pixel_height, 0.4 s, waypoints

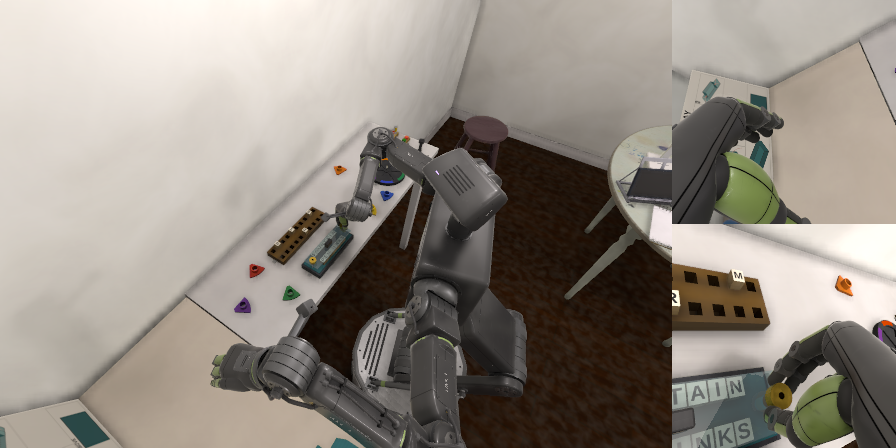R 24 1018 840, -1 100 0, -28 0 96, 16, tips 14 30 124, 24 61 126, 6 62 126, -10 43 56, -22 42 51. L -157 708 215, 0 100 0, 94 0 -33, 96, tips 15 12 123, 21 -106 124, 4 -106 125, -13 -107 122, -28 -104 102. Base. Camera 1087, 0 77 64, 100 0 0

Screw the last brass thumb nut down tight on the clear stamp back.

R342225068500587500485t504514496i498490497m500494498r500500500l501500501 L254373380 B500500500
